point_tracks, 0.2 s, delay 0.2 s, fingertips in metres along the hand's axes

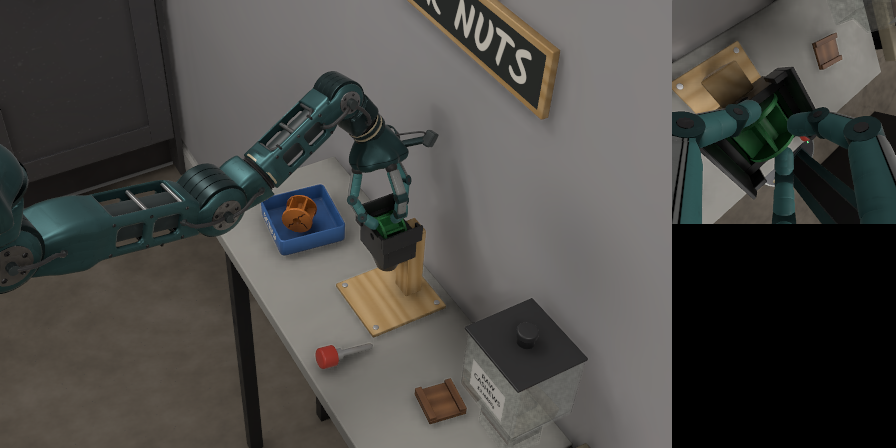R 96 -12 1654, 23 93 28, -56 36 -75, 35, tips 0 -31 152, 11 6 146, -29 16 152. Base. Camera 1343, 0 -73 -69
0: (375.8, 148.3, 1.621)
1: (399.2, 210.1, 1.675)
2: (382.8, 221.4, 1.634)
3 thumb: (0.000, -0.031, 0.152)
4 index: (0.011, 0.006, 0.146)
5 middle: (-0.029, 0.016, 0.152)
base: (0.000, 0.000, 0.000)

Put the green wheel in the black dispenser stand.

0: (375.8, 148.2, 1.621)
1: (400.1, 209.4, 1.677)
2: (381.8, 221.9, 1.632)
3 thumb: (0.000, -0.034, 0.152)
4 index: (0.014, 0.008, 0.146)
5 middle: (-0.030, 0.018, 0.152)
